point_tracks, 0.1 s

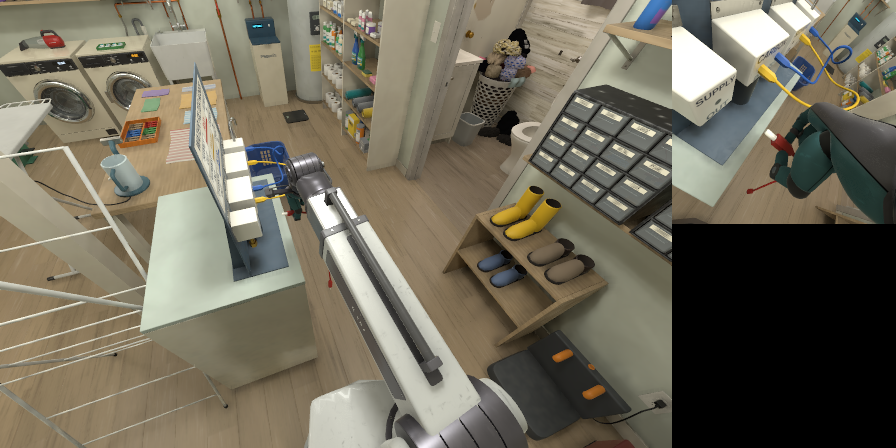R -124 -24 805, 0 80 60, -34 -56 75, 0, tips 18 35 104, 19 60 102, 7 32 70, -7 28 63, -17 31 56. Base. Head 0 49. Camera 1682, 0 -66 -75
0: (290.4, 179.9, 0.733)
1: (295.3, 216.8, 0.798)
2: (293.8, 213.3, 0.813)
3: (0.018, 0.035, 0.104)
4: (0.019, 0.060, 0.102)
5: (0.007, 0.032, 0.070)
6: (-0.007, 0.028, 0.063)
7: (-0.017, 0.031, 0.056)
base: (0.000, 0.000, 0.000)
head: (0.000, 0.849)

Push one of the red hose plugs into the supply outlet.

0: (290.2, 179.9, 0.733)
1: (295.2, 216.8, 0.798)
2: (293.7, 213.3, 0.813)
3: (0.019, 0.046, 0.099)
4: (0.021, 0.051, 0.097)
6: (-0.008, 0.028, 0.061)
7: (-0.016, 0.031, 0.056)
head: (0.000, 0.847)
